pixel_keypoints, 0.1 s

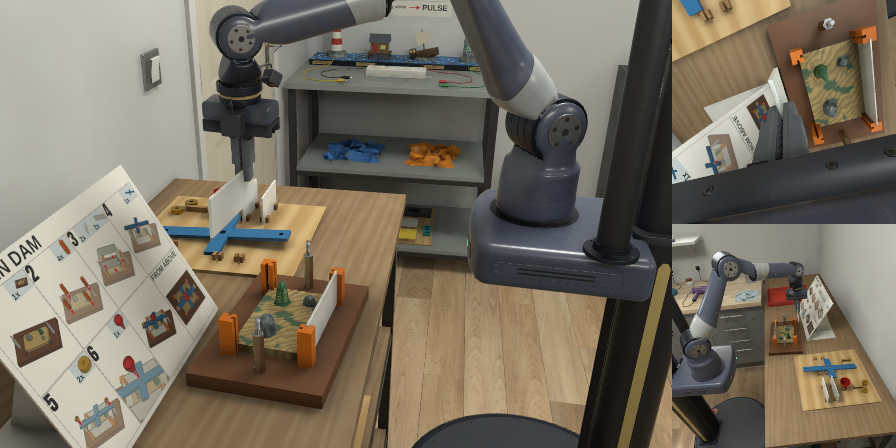R -149 -84 1113, -1 88 48, 97 13 -22, 3. Base. Camera 1492, 1 -91 -42

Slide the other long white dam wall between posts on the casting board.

R413353491414456492424458492 B500500500
